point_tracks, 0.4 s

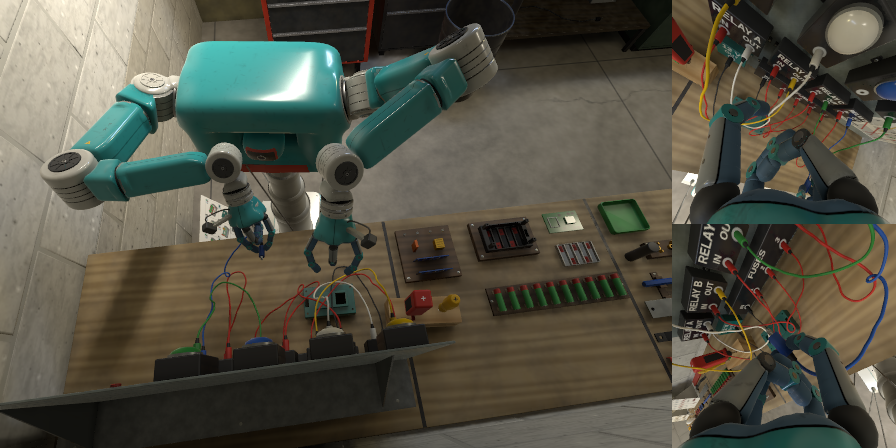R -174 53 806, 24 83 50, 2 -52 85, 0, tips 0 22 80, 12 0 124, 0 -8 98, -10 0 122. L -7 89 695, -6 88 47, -6 47 -88, 0, tips 0 -22 80, 30 0 124, 0 8 98, -30 0 123. Base. Camera 1860, 1 -42 -91
0: (241.0, 201.5, 0.746)
1: (259.4, 248.4, 0.798)
2: (261.2, 243.5, 0.815)
3: (0.000, 0.022, 0.080)
4: (0.012, 0.000, 0.124)
5: (0.000, -0.008, 0.098)
6: (-0.010, 0.000, 0.122)
10: (335.1, 214.1, 0.639)
11: (331.3, 270.1, 0.687)
12: (332.0, 264.4, 0.704)
13: (0.000, -0.022, 0.080)
14: (0.030, 0.000, 0.124)
15: (0.000, 0.008, 0.098)
16: (-0.030, 0.000, 0.123)
base: (0.000, 0.000, 0.000)

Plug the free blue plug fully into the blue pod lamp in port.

0: (242.5, 222.2, 0.671)
1: (258.4, 273.8, 0.721)
2: (261.4, 267.8, 0.738)
3: (0.000, 0.024, 0.085)
4: (-0.001, 0.001, 0.117)
5: (0.000, -0.016, 0.087)
6: (0.001, 0.000, 0.117)
10: (335.1, 214.1, 0.639)
11: (331.3, 270.2, 0.687)
12: (332.0, 264.4, 0.704)
13: (0.000, -0.023, 0.085)
15: (0.000, 0.016, 0.087)
16: (-0.030, 0.000, 0.124)
